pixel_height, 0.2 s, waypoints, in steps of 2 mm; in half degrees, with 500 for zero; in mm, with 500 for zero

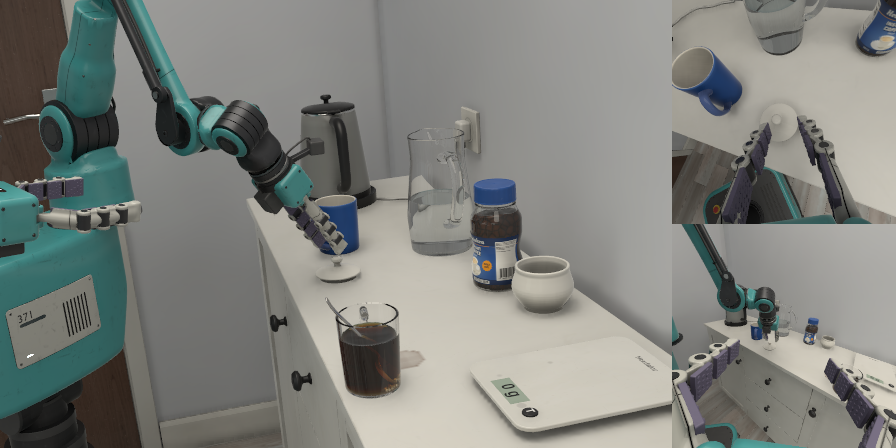R -300 243 996, 68 13 72, 71 12 -69, 116. L -57 428 1334, 42 83 36, 64 1 -76, 41. Camera 1307, -3 29 96, 100 9 0

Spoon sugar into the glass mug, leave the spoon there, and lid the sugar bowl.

R109197532500500500500 L326243432504494495500
